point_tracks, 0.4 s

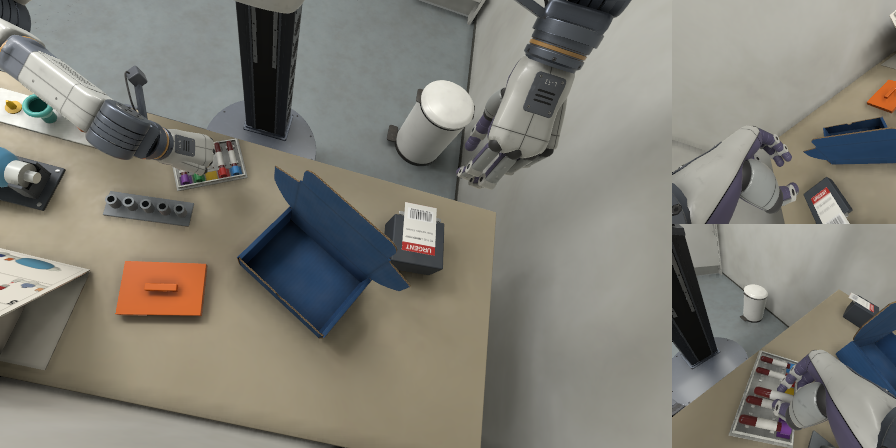R -305 -149 793, -33 6 94, 94 0 33, 2, tips 15 35 124, 17 58 125, 7 45 62, -10 43 56, -22 42 51. L 181 -88 490, -18 31 93, 20 -92 34, 30, tips 15 -24 124, 24 -69 125, 7 -70 125, -10 -40 66, -21 -39 60. Camera 1612, 18 -31 -93
0: (191.6, 138.4, 0.680)
1: (188.5, 153.5, 0.789)
2: (199.2, 154.2, 0.796)
3: (0.015, 0.035, 0.124)
4: (0.017, 0.058, 0.125)
5: (0.007, 0.045, 0.062)
6: (-0.010, 0.043, 0.056)
7: (-0.022, 0.042, 0.051)
10: (531.5, 100.9, 0.378)
11: (471.9, 141.0, 0.499)
12: (469.1, 173.0, 0.481)
13: (0.015, -0.024, 0.124)
14: (0.024, -0.069, 0.125)
15: (0.007, -0.070, 0.125)
16: (-0.010, -0.040, 0.066)
17: (-0.021, -0.039, 0.060)

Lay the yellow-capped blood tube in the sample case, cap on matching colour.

0: (201.7, 156.4, 0.701)
1: (198.2, 155.1, 0.810)
2: (207.8, 154.0, 0.815)
3: (0.016, 0.043, 0.121)
4: (0.017, 0.050, 0.123)
10: (531.6, 101.1, 0.378)
11: (472.0, 141.2, 0.499)
12: (469.1, 173.1, 0.481)
13: (0.015, -0.025, 0.124)
14: (0.024, -0.068, 0.125)
15: (0.006, -0.069, 0.125)
17: (-0.021, -0.039, 0.059)
